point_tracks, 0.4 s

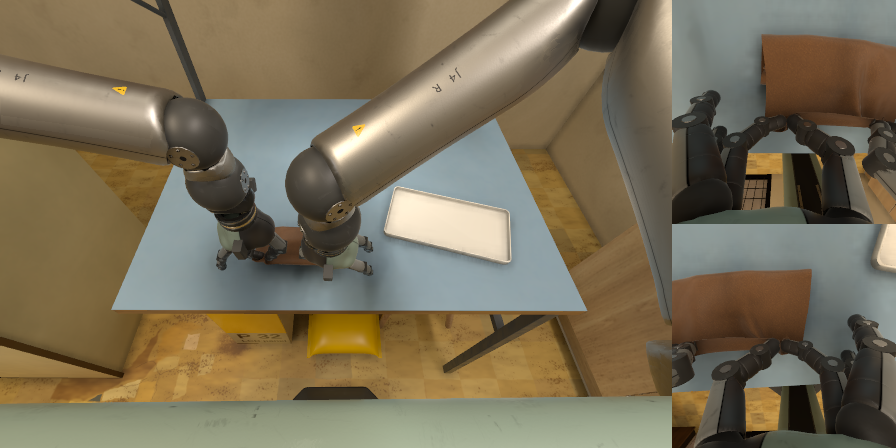R -12 66 593, -2 31 95, 100 4 1, 0, tips 0 -13 143, 23 77 145, 0 3 142, -23 78 145. L -144 61 598, 4 50 87, 100 1 -5, 0, tips 0 12 143, 23 -77 145, 0 -5 143, -23 -78 145. Base. Camera 576, 0 -57 -82
0: (328.6, 241.8, 0.479)
1: (323.6, 256.7, 0.593)
2: (333.8, 257.2, 0.593)
3: (0.000, -0.013, 0.143)
4: (0.023, 0.077, 0.145)
5: (0.000, 0.003, 0.142)
6: (-0.023, 0.078, 0.145)
10: (243.4, 223.6, 0.494)
11: (266.7, 253.9, 0.597)
12: (256.7, 253.8, 0.598)
13: (0.000, 0.012, 0.143)
14: (0.023, -0.077, 0.145)
15: (0.000, -0.005, 0.143)
16: (-0.023, -0.078, 0.145)
base: (0.000, 0.000, 0.000)

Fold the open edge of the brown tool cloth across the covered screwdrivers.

0: (328.7, 253.6, 0.488)
1: (324.2, 266.1, 0.602)
2: (334.2, 266.6, 0.602)
3: (0.000, 0.010, 0.131)
5: (0.000, -0.022, 0.125)
6: (-0.023, 0.077, 0.145)
10: (244.4, 236.1, 0.503)
11: (267.0, 263.9, 0.606)
12: (256.8, 263.8, 0.607)
13: (0.000, -0.011, 0.131)
14: (0.023, -0.078, 0.145)
15: (0.000, 0.022, 0.125)
